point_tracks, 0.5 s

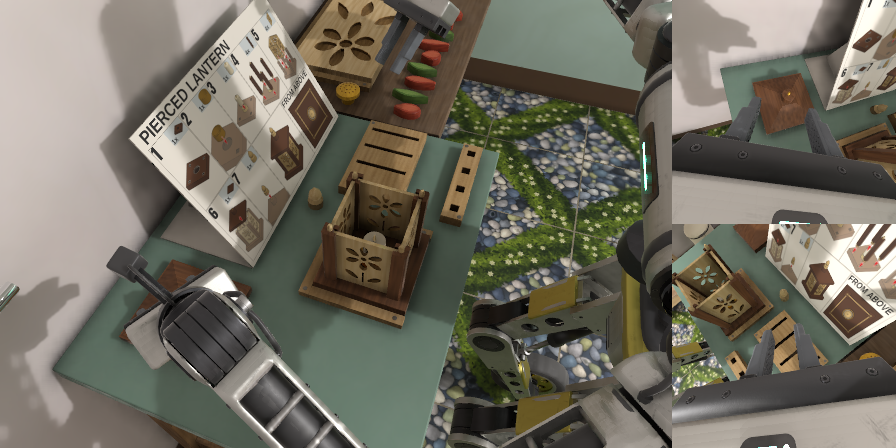R 92 -276 838, -48 80 36, -65 -60 46, 26. L -202 94 606, -46 -1 89, 75 -54 38, 58. Base. Camera 746, -2 -60 -80
0: (428.3, -8.3, 0.796)
1: (398.9, 66.4, 0.828)
2: (379.7, 54.1, 0.849)
10: (189.1, 317.4, 0.499)
11: (196.8, 281.2, 0.620)
12: (141.0, 319.4, 0.591)
base: (0.000, 0.000, 0.000)

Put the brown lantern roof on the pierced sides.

0: (428.1, -8.2, 0.796)
1: (398.8, 66.4, 0.828)
2: (379.6, 54.1, 0.849)
10: (205.6, 282.1, 0.598)
11: (194.1, 262.9, 0.715)
12: (153.1, 305.1, 0.675)
